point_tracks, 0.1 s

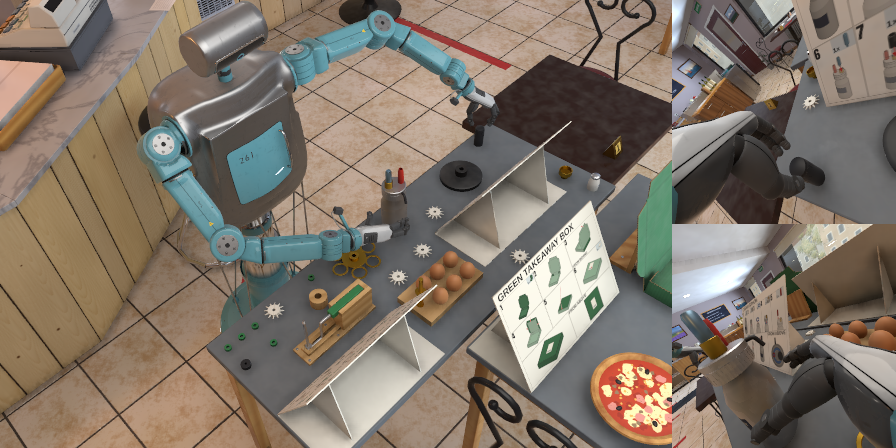R 151 -17 1879, 35 -43 83, 93 21 -29, 96, tips 15 -9 124, 21 103 125, 4 104 126. L 491 -345 2164, 7 67 74, -100 4 6, 43, tips 15 -18 124, 21 -76 126, 4 -76 125. Base. Camera 1486, -7 -68 -73
0: (374.1, 235.5, 1.779)
1: (367.7, 213.3, 1.895)
2: (405.5, 221.4, 1.862)
3: (0.015, -0.009, 0.124)
4: (0.021, 0.103, 0.125)
5: (0.004, 0.104, 0.126)
10: (483.2, 92.0, 2.076)
11: (470.3, 121.6, 2.166)
12: (489.1, 120.7, 2.162)
13: (0.015, -0.018, 0.124)
14: (0.021, -0.076, 0.126)
15: (0.004, -0.076, 0.125)
base: (0.000, 0.000, 0.000)

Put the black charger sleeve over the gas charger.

0: (376.9, 231.9, 1.797)
1: (371.3, 210.3, 1.913)
2: (407.0, 217.9, 1.880)
3: (0.015, -0.005, 0.125)
4: (0.021, 0.099, 0.126)
5: (0.004, 0.103, 0.126)
10: (482.9, 95.0, 2.086)
11: (470.3, 124.6, 2.175)
12: (489.0, 123.5, 2.171)
15: (0.005, -0.076, 0.125)
